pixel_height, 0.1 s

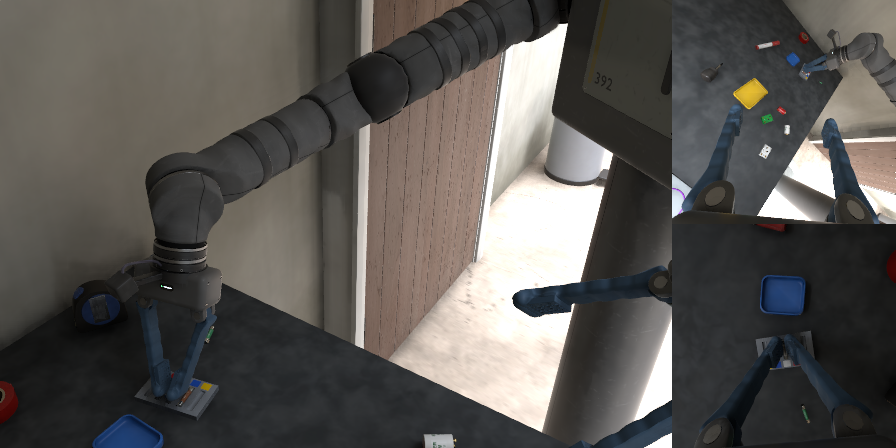R -212 619 579, -13 93 -34, -93 0 36, 4. L 165 381 362, -68 67 28, 3 -35 93, 124. Camera 647, 0 54 84, 100 0 0

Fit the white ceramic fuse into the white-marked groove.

R170386025500500500501 L545379265
